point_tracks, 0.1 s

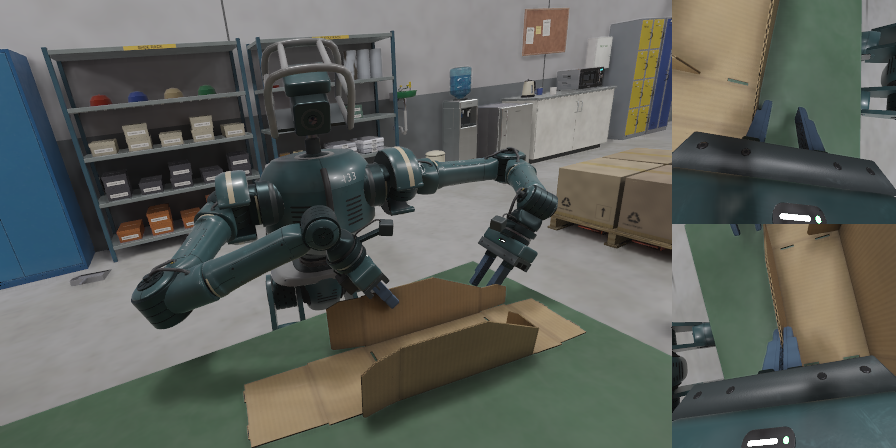R 103 143 705, 62 66 42, 30 30 -91, 2. L 322 135 817, -48 86 19, -30 -36 88, 34. Base. Camera 475, -10 -94 -34
0: (351.3, 259.4, 0.655)
1: (386.8, 295.7, 0.715)
2: (391.8, 301.2, 0.695)
10: (512.0, 237.9, 0.794)
11: (473.3, 278.2, 0.840)
12: (489.3, 290.6, 0.793)
base: (0.000, 0.000, 0.000)

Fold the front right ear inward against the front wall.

0: (351.3, 260.0, 0.655)
1: (387.0, 296.3, 0.715)
2: (391.6, 301.4, 0.697)
10: (521.6, 239.4, 0.787)
11: (481.9, 280.6, 0.836)
12: (504.2, 295.5, 0.772)
